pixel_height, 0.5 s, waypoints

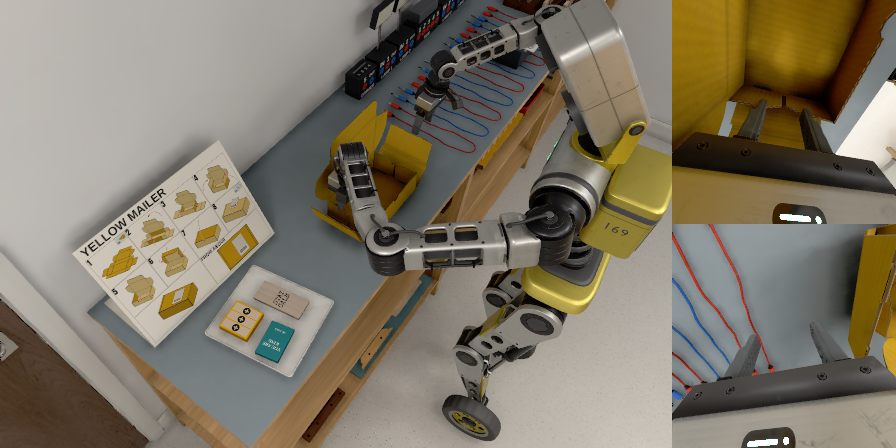R 256 1099 1189, -15 99 -2, -57 -11 -81, 70. L 35 1109 867, 0 100 0, 81 1 -58, 47. Base. Camera 1184, 0 80 60, 100 0 0

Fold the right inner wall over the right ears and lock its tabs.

R414129104501500500500 L349213059501500499501 B500500500
